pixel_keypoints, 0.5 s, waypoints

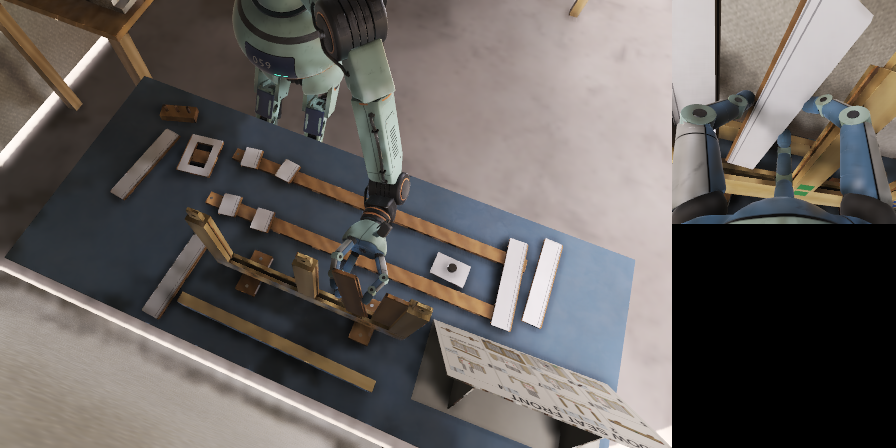R 19 130 828, -39 84 -36, -91 -29 31, 54, tips 0 -45 147, 27 15 146, -26 15 148. Base. Camera 1026, 3 -38 -92

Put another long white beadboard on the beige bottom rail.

R532522514526605521498591516t500509499i500494499m501493499 B501499500
